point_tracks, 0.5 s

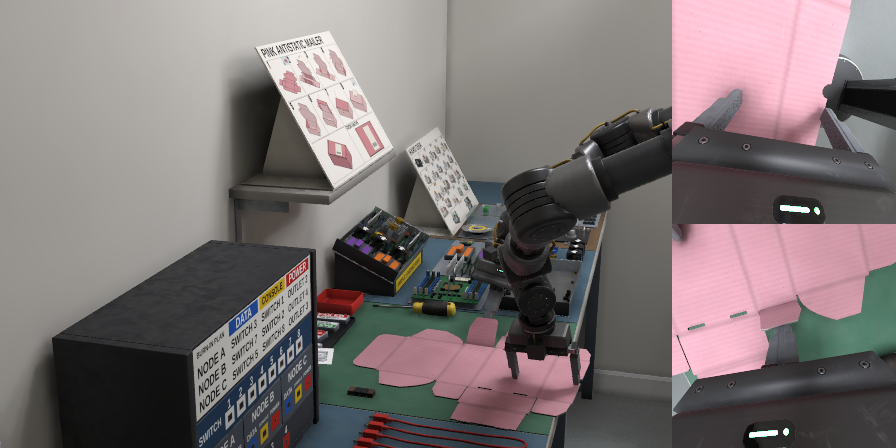R 335 208 2097, -32 95 -6, -87 -27 40, 0. L 414 297 1879, 23 82 52, 90 3 -43, 109. Base. Camera 814, -1 -96 -27
0: (503.6, 265.4, 2.103)
1: (491.2, 318.5, 2.092)
2: (482.7, 315.7, 2.101)
10: (537.5, 326.9, 1.817)
11: (577.5, 376.6, 1.851)
12: (512.3, 370.3, 1.908)
base: (0.000, 0.000, 0.000)

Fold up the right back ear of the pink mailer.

0: (497.0, 276.0, 2.058)
1: (484.4, 330.4, 2.047)
2: (475.7, 327.5, 2.055)
10: (536.5, 329.2, 1.819)
11: (577.9, 378.4, 1.852)
12: (512.5, 373.0, 1.910)
